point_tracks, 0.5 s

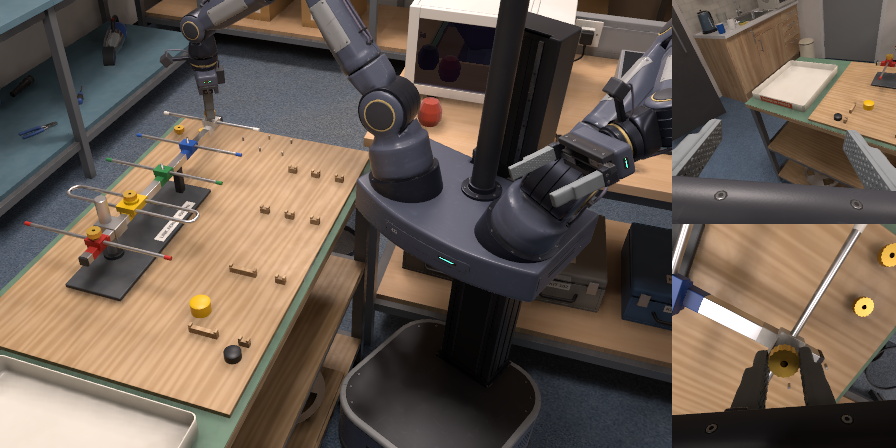R -318 -284 1678, -1 78 62, -27 -60 75, 26. L 291 -59 965, -90 43 -6, -24 -37 90, 110. Base. Camera 972, 1 -78 -62
0: (203.2, 65.5, 1.603)
1: (209.8, 114.3, 1.660)
2: (207.5, 105.6, 1.695)
10: (609.0, 146.8, 0.972)
11: (514.8, 168.6, 1.023)
12: (561.0, 197.4, 0.907)
base: (0.000, 0.000, 0.000)

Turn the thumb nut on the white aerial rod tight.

0: (203.5, 66.1, 1.605)
1: (212.7, 115.4, 1.660)
2: (205.5, 105.4, 1.699)
10: (608.7, 146.6, 0.973)
11: (514.5, 168.4, 1.023)
12: (560.7, 197.2, 0.907)
